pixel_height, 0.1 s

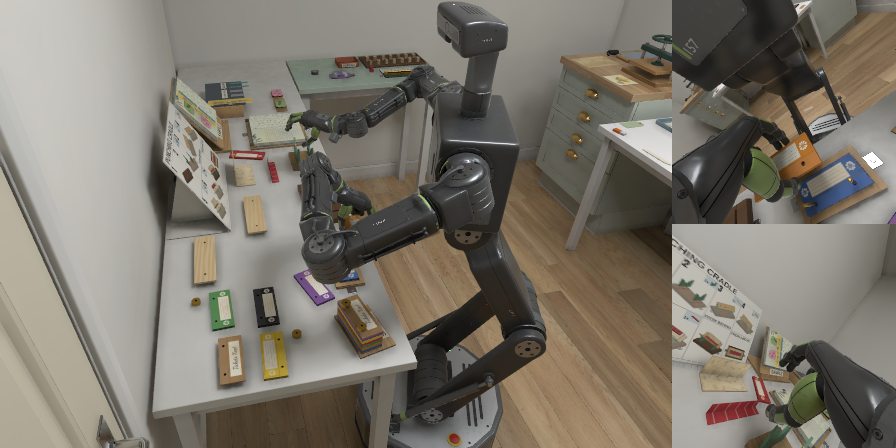R -125 754 1517, -61 74 28, -67 -67 32, 60, tips 15 10 124, 24 84 126, 7 84 125, -10 41 66, -21 39 60. L 61 810 1068, 1 100 0, -98 0 -20, 50, tips 15 -14 124, 23 -79 126, 6 -79 126, -9 -41 59, -21 -40 54. Base. Camera 927, 0 60 80, 100 -1 0

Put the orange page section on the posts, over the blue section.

R296135172500500500499t500500500i500500500m500500500r500500500l500500500 L351234115502498500486t501495500i500503500m500503500r500500500l500500500 B500500500
